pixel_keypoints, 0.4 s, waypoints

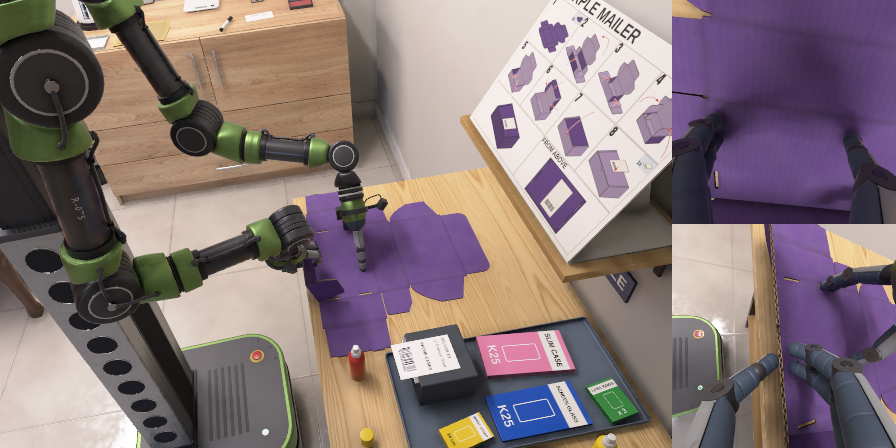R -68 88 1226, 37 21 91, 86 -45 -24, 9, tips 0 -14 146, 12 13 147, -12 13 147. L 51 52 1298, 9 72 69, 19 67 -72, 126, tips 0 75 145, 12 -74 146, -12 -74 146. Base. Camera 945, -8 -73 -68

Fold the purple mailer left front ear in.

R448542500467555499474550501t500504498i500491499m500491499 L514482507522562510512506504t500491504i500505503m500508504 B500500500
